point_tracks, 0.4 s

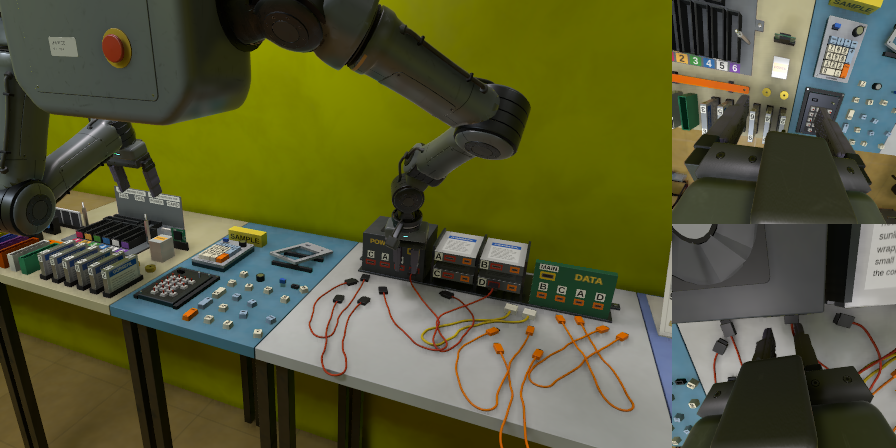R 171 101 1198, 7 82 57, 95 12 -28, 29. L -492 -90 1229, 10 81 57, 91 15 -37, 94. Base. Camera 593, 1 -93 -36
0: (405.8, 224.4, 1.129)
1: (395.3, 263.1, 1.205)
2: (415.3, 265.9, 1.191)
10: (122.2, 143.5, 1.160)
11: (156.4, 190.0, 1.207)
12: (121.5, 184.2, 1.250)
base: (0.000, 0.000, 0.000)

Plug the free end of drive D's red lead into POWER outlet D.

0: (393.0, 224.9, 1.117)
1: (379.7, 267.4, 1.179)
2: (400.2, 267.9, 1.177)
10: (122.2, 143.5, 1.160)
11: (156.4, 189.9, 1.207)
12: (121.6, 184.1, 1.250)
